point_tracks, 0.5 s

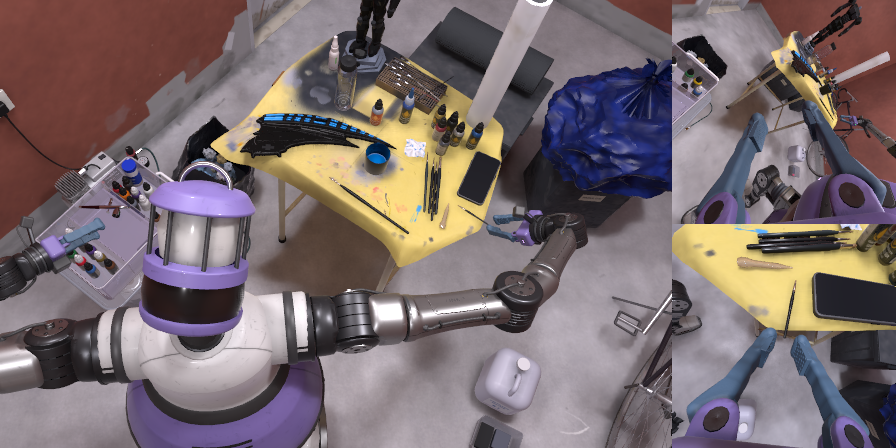R 424 3 1477, -61 -7 79, 58 -71 39, 20. L -560 15 1289, 62 -46 64, 52 -37 -77, 45. Camera 2102, 7 -44 -90
0: (535.8, 227.5, 1.383)
1: (491.5, 229.5, 1.469)
2: (498.7, 218.6, 1.485)
10: (43.3, 255.1, 1.212)
11: (95.4, 224.2, 1.264)
12: (90.1, 234.5, 1.314)

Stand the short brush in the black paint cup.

0: (527.4, 226.6, 1.397)
1: (484.2, 227.9, 1.484)
2: (491.6, 217.3, 1.499)
10: (43.3, 255.1, 1.212)
11: (95.5, 224.2, 1.264)
12: (90.1, 234.5, 1.314)
